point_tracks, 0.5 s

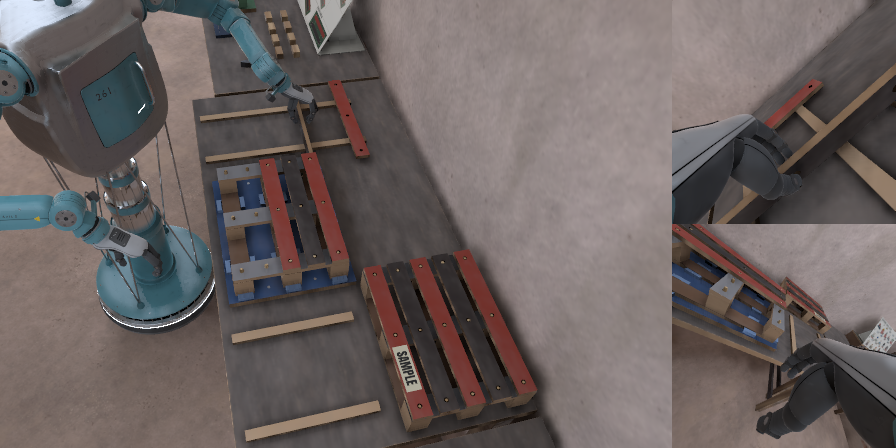R -471 99 1299, -4 62 78, 98 17 -8, 70, tips 15 4 125, 21 89 126, 4 89 125. L -112 -346 1789, -3 67 74, -98 13 -16, 26, tips 15 -26 124, 21 -67 125, 4 -68 125. Base. Camera 1245, 5 -62 -78
0: (126.0, 233.9, 1.205)
1: (121.1, 260.8, 1.303)
2: (156.7, 267.4, 1.296)
3: (0.015, 0.004, 0.125)
4: (0.021, 0.089, 0.126)
5: (0.004, 0.089, 0.125)
10: (300.6, 87.3, 1.700)
11: (294.1, 119.0, 1.786)
12: (308.0, 117.6, 1.793)
13: (0.015, -0.026, 0.124)
14: (0.021, -0.067, 0.125)
15: (0.004, -0.068, 0.125)
base: (0.000, 0.000, 0.000)

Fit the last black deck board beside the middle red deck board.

0: (125.9, 233.9, 1.205)
1: (121.1, 260.8, 1.303)
2: (156.6, 267.4, 1.296)
10: (300.5, 87.7, 1.702)
11: (296.5, 119.2, 1.788)
12: (305.6, 118.2, 1.793)
13: (0.015, -0.034, 0.124)
14: (0.021, -0.056, 0.126)
15: (0.004, -0.060, 0.125)
